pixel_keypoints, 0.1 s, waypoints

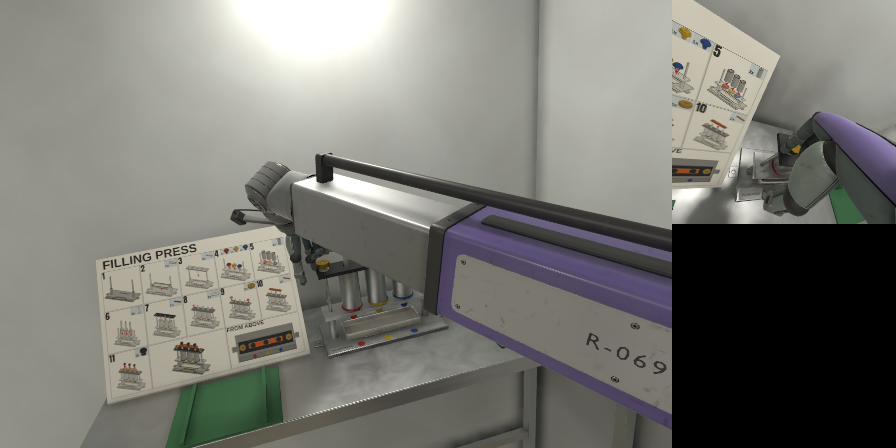R -55 95 760, 14 95 29, 31 -32 89, 29, tips 15 13 122, 16 76 123, 7 36 87, -9 32 78, -18 32 70. Base. Camera 1366, -14 -95 -29

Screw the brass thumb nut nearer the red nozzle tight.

R467480530472569524482553529t501500500i499507499m500500500r500499499l500500500 B500500500
